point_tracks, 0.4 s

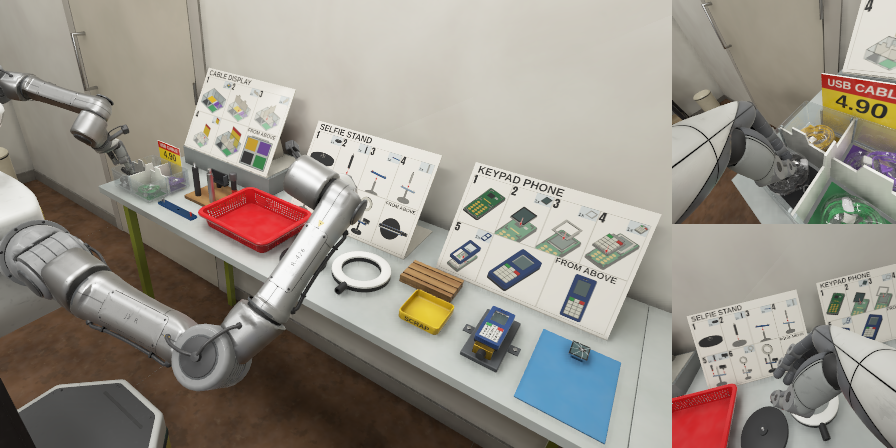R -28 -56 989, -36 26 89, 88 -20 42, 16, tips 16 35 134, 26 67 135, 7 67 135, -11 43 71. L -689 -183 1474, 26 75 61, 40 49 -77, 0, tips 17 -41 135, 18 -59 136, 7 -48 71, -11 -45 63. Base. Camera 705, 5 -85 -52
0: (342.7, 179.3, 0.882)
1: (315.3, 199.4, 0.981)
2: (329.5, 196.6, 0.997)
3: (0.016, 0.035, 0.134)
4: (0.026, 0.067, 0.135)
5: (0.007, 0.067, 0.135)
6: (-0.011, 0.043, 0.071)
10: (109.7, 137.9, 1.401)
11: (130.4, 169.9, 1.467)
12: (130.1, 167.5, 1.482)
13: (0.017, -0.041, 0.135)
14: (0.018, -0.059, 0.136)
15: (0.007, -0.048, 0.071)
16: (-0.011, -0.045, 0.063)
base: (0.000, 0.000, 0.000)

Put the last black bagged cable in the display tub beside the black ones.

0: (342.6, 179.2, 0.882)
1: (315.2, 199.4, 0.981)
2: (329.4, 196.5, 0.996)
4: (0.026, 0.066, 0.135)
10: (109.6, 137.6, 1.401)
11: (130.4, 170.4, 1.462)
12: (130.0, 166.6, 1.487)
13: (0.015, -0.030, 0.135)
14: (0.016, -0.070, 0.135)
15: (0.006, -0.047, 0.080)
16: (-0.011, -0.043, 0.071)
